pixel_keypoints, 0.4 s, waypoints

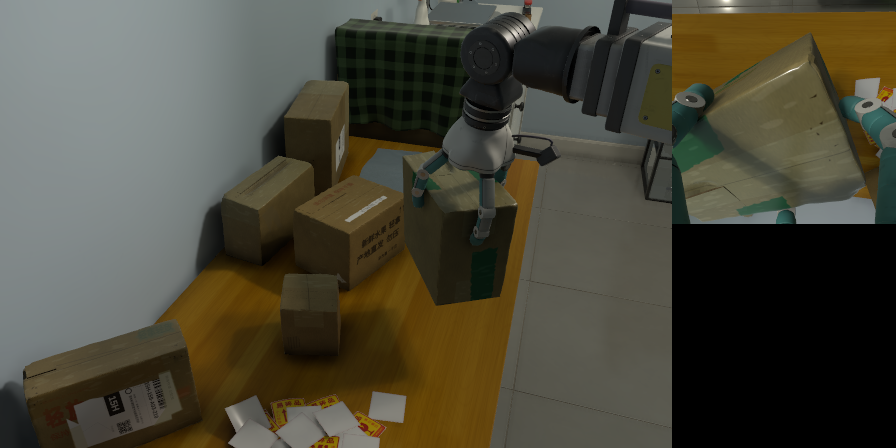R 188 -23 905, -2 76 65, -76 41 -50, 114, tips 0 -70 148, 47 32 149, -57 36 147. Camera 724, -1 -85 -52

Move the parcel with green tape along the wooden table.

R636468558647533548596585561t498512502i484495499m524479500
